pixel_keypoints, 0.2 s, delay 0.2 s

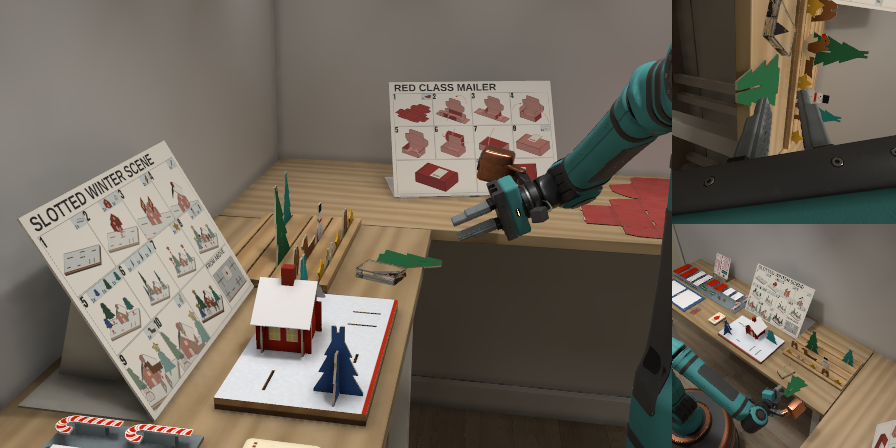R 236 7 1396, -92 38 11, -38 -77 -52, 26. Base. Camera 548, 0 -94 -33

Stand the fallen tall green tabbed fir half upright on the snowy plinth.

R692509501629533503626502507 B500500500
